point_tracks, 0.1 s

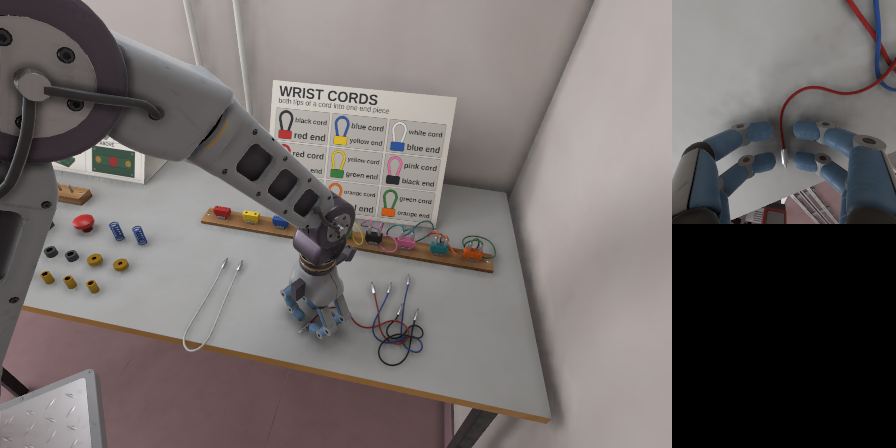R -41 178 718, -8 77 64, 73 48 -49, 19, tips 18 -18 130, 18 17 131, -18 17 131, -18 -17 130. Camera 622, 3 -74 -67
0: (315.9, 274.7, 0.642)
1: (305.9, 312.2, 0.728)
2: (320.4, 324.5, 0.709)
3: (0.018, -0.018, 0.130)
4: (0.018, 0.017, 0.131)
5: (-0.018, 0.017, 0.131)
6: (-0.018, -0.017, 0.130)

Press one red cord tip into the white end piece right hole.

0: (315.8, 278.6, 0.648)
1: (306.0, 315.2, 0.735)
2: (320.4, 327.6, 0.716)
4: (0.018, 0.017, 0.130)
5: (-0.018, 0.018, 0.131)
